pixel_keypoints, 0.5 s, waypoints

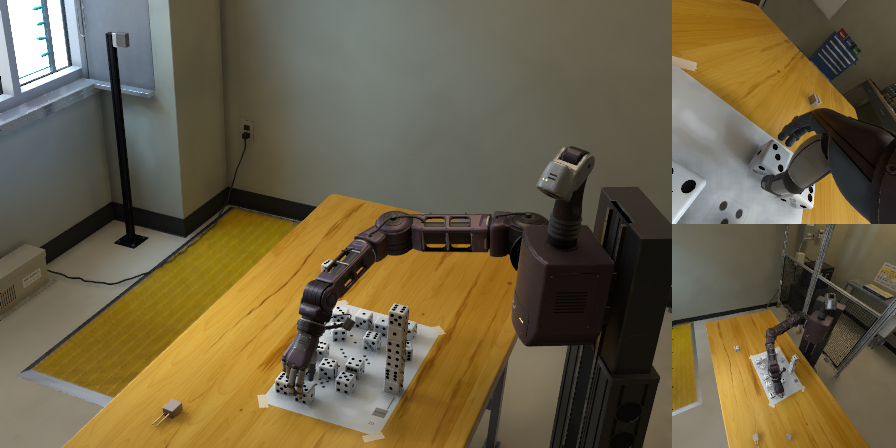R -71 359 1919, -2 88 47, -45 41 -80, 48, tips 13 9 105, 20 69 105, 6 69 105, -8 34 55, -18 33 50. Base. Camera 1261, 2 -88 -47

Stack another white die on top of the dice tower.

R468680503472735499462754506t500507500i500490500m500490500r500500500l500501499 B500500500
